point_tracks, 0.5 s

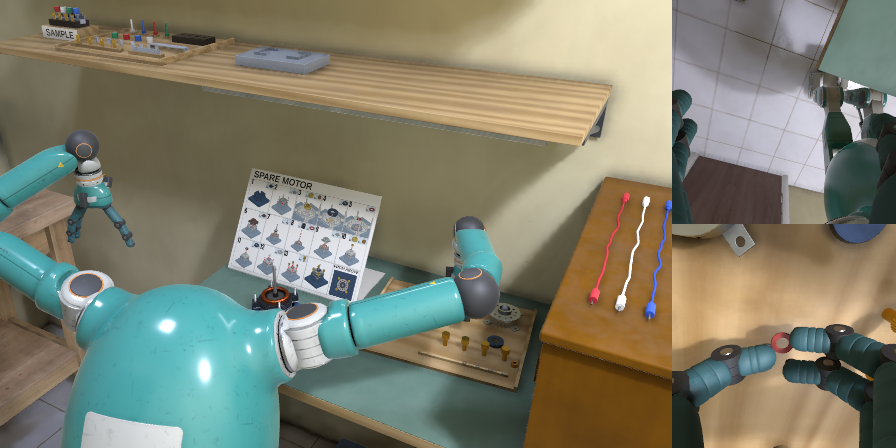R 311 226 1553, 1 89 45, -15 44 -88, 6, tips 0 -14 129, 12 12 131, -12 6 129. L -563 34 1497, 0 89 46, 98 10 -20, 126, tips 0 75 145, 12 -74 147, -12 -74 147. Camera 1815, 0 -89 -46
0: (464.0, 272.4, 1.499)
1: (459.8, 310.8, 1.565)
2: (460.1, 316.8, 1.542)
3: (0.000, -0.014, 0.129)
4: (0.012, 0.012, 0.131)
5: (-0.012, 0.006, 0.129)
10: (91.1, 191.5, 1.441)
11: (127.9, 240.2, 1.482)
12: (73.1, 233.8, 1.511)
13: (0.000, 0.075, 0.145)
14: (0.012, -0.074, 0.147)
15: (-0.012, -0.074, 0.147)

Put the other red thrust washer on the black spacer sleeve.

0: (412.3, 251.1, 1.477)
1: (408.9, 291.8, 1.539)
2: (411.3, 296.2, 1.521)
3: (0.000, -0.012, 0.128)
4: (0.012, 0.008, 0.129)
5: (-0.012, 0.007, 0.129)
